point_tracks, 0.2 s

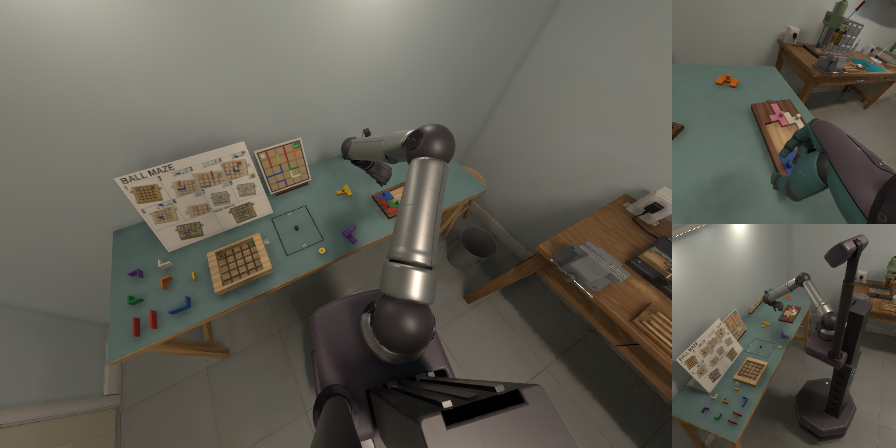R 189 -197 960, 10 23 97, 95 26 -16, 13, tips 15 27 124, 15 67 125, 7 43 74, -10 40 66, -21 39 59. Base. Camera 789, 0 -54 -84
0: (382.0, 163.4, 0.844)
1: (375.4, 176.3, 0.962)
2: (382.9, 178.0, 0.957)
3: (0.015, 0.027, 0.124)
4: (0.015, 0.067, 0.125)
5: (0.007, 0.043, 0.074)
6: (-0.010, 0.040, 0.066)
7: (-0.021, 0.039, 0.059)
base: (0.000, 0.000, 0.000)

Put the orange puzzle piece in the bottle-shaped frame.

0: (382.3, 163.4, 0.843)
1: (375.7, 176.3, 0.962)
2: (383.1, 178.0, 0.956)
base: (0.015, -0.059, 0.000)
